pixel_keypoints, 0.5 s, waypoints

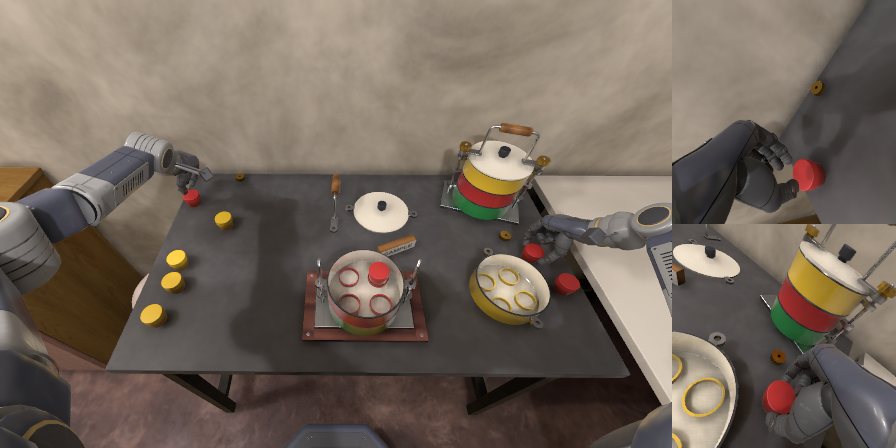R 479 64 732, -17 67 72, -27 -74 62, 24, tips 15 19 125, 15 73 125, 6 44 74, -10 40 66, -22 39 60. L -405 -103 829, -33 57 75, -14 76 -64, 20, tips 15 -29 124, 21 -64 126, 4 -64 126, -12 -65 121, -27 -67 109. Base. Head 0 50. Camera 1415, 0 -64 -77

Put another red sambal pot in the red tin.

R725456438693521452685508438t501515497i502484497m500500495r500500495l501501496 L350393500349448503354436497t501500499m500501499r500500500l500500500 B500500500 E500500
